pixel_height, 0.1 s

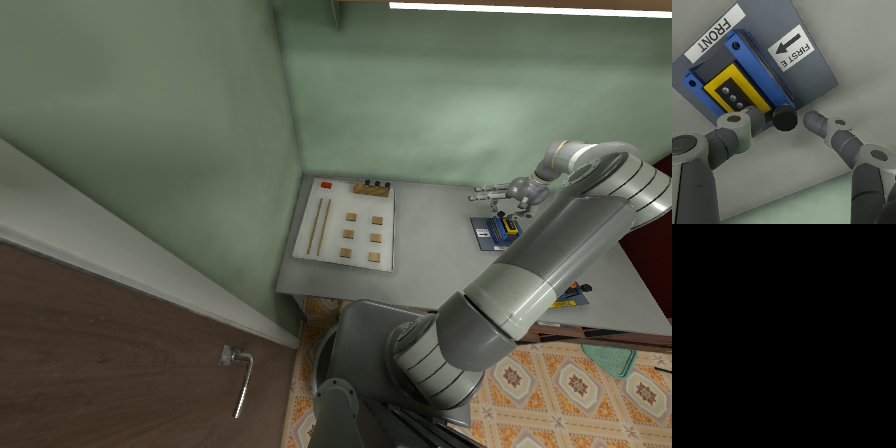R 661 723 508, 0 100 0, -76 0 65, 36, tips 0 -31 176, 30 126 155, 0 29 178, -30 127 155. Base. Camera 835, 0 85 53, 100 0 0

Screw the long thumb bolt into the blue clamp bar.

R503211112500449501500t500500500i500500500m500500499r500500500 B500500500
